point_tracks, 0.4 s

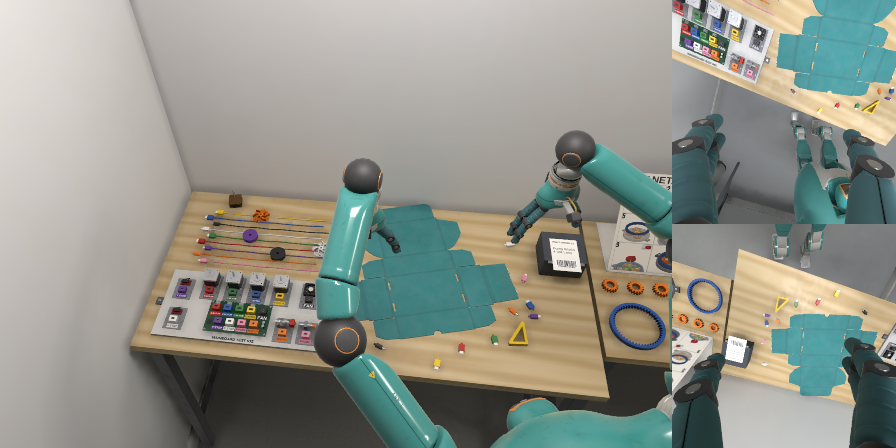R 465 9 1275, 3 65 76, -98 18 -11, 126, tips 0 -75 146, 12 74 147, -12 74 147. L 58 66 1244, 4 65 76, 98 -19 11, 126, tips 0 75 145, 12 -74 147, -12 -74 147. Base. Camera 1406, -3 -65 -76
0: (558.5, 189.7, 1.184)
1: (574.7, 221.2, 1.284)
2: (513.2, 233.2, 1.267)
3: (0.000, -0.075, 0.146)
4: (0.012, 0.074, 0.147)
5: (-0.012, 0.074, 0.147)
10: (361.9, 216.9, 1.153)
11: (394.5, 247.0, 1.252)
12: (329.0, 259.9, 1.236)
13: (0.000, 0.075, 0.145)
14: (0.012, -0.074, 0.147)
15: (-0.012, -0.074, 0.147)
base: (0.000, 0.000, 0.000)

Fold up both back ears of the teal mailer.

0: (558.9, 189.7, 1.183)
1: (575.1, 221.2, 1.283)
2: (513.6, 233.2, 1.266)
10: (362.3, 216.9, 1.152)
11: (394.9, 246.9, 1.251)
12: (329.3, 259.8, 1.235)
base: (0.065, 0.052, -0.041)
